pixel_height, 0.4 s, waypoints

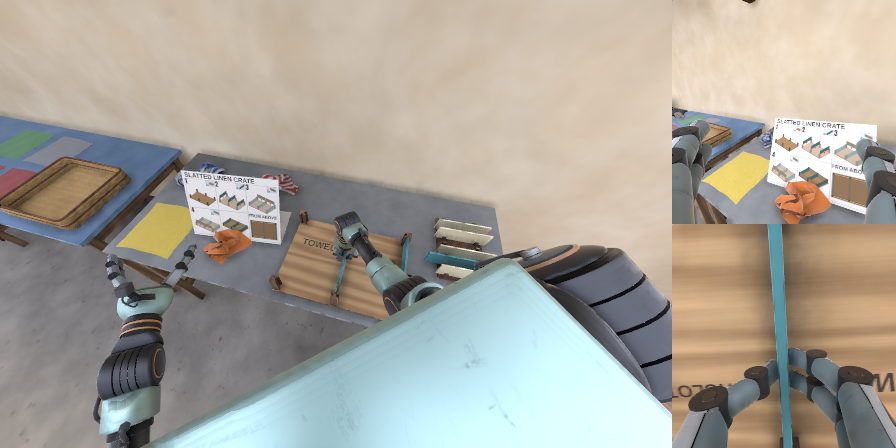R 38 829 418, 0 100 -1, -97 0 26, 1, tips 0 -10 145, 12 9 146, -12 9 146. L -420 469 237, -32 5 95, 94 17 31, 126, tips 0 75 145, 12 -74 147, -12 -74 147. Base. Head -25 55. Camera 903, 0 82 57, 100 0 0

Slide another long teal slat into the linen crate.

R344257066499500501499t500526485i500476487m500478488 L154255434 B500500500 E501500
